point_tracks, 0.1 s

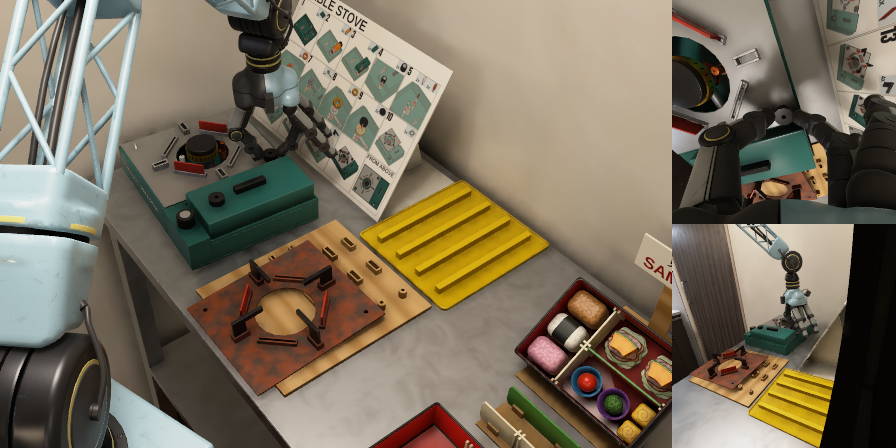R -121 -139 1440, 0 73 68, 98 -12 13, 22, tips 0 -24 176, 30 109 169, 0 21 178, -30 109 170. Camera 969, 1 -74 -68
0: (265.0, 91.6, 1.358)
1: (257.6, 148.4, 1.437)
2: (280.4, 145.9, 1.442)
3: (0.000, -0.024, 0.176)
4: (0.030, 0.109, 0.169)
5: (0.000, 0.021, 0.178)
6: (-0.030, 0.109, 0.170)

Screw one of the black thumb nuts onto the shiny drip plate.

0: (265.1, 91.6, 1.358)
1: (257.6, 149.0, 1.436)
2: (280.7, 145.4, 1.444)
3: (0.000, -0.025, 0.175)
4: (0.030, 0.113, 0.166)
5: (0.000, 0.022, 0.177)
6: (-0.030, 0.112, 0.167)
